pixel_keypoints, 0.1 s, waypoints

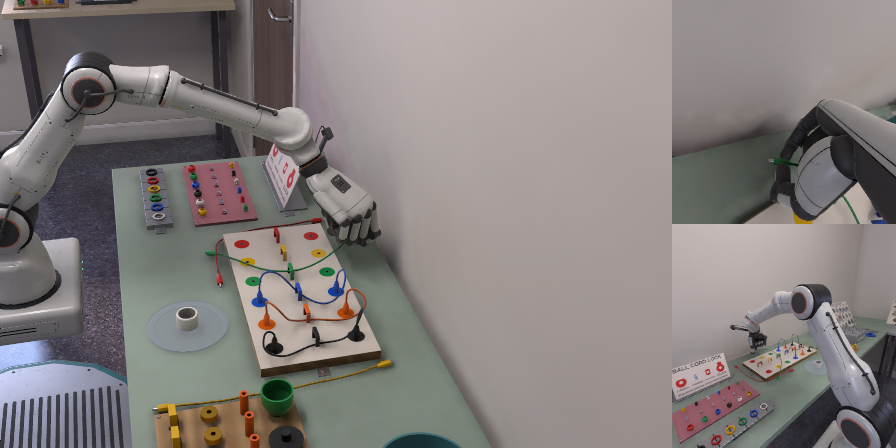R 34 44 1754, 1 81 59, 84 31 -44, 0, tips 24 51 154, 26 78 157, 9 62 90, -14 59 81, -31 58 74. Base. Camera 1002, 4 -85 -53

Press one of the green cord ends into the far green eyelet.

R513454495505526484514529486t502513494i502486493m500502498r500502498l500500499 B500500500
